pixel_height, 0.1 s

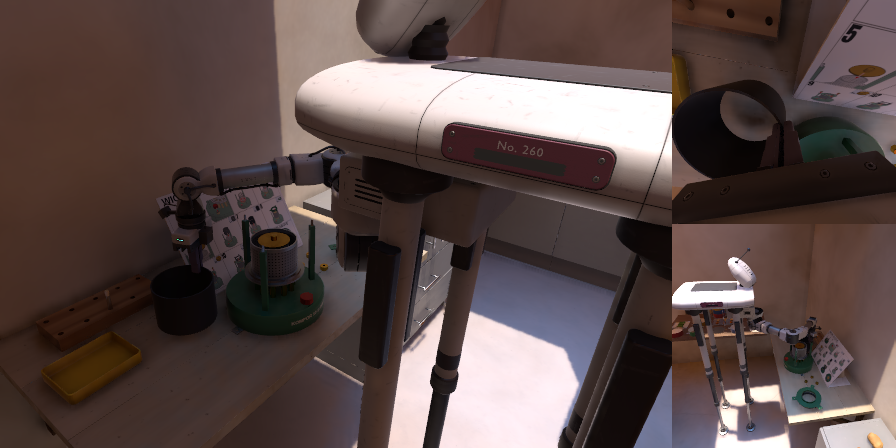R -332 596 959, 0 100 1, 22 -1 97, 3. Base. Camera 725, 1 44 90, 100 -3 0

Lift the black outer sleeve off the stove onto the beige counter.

R197275104499498501497 B500500500
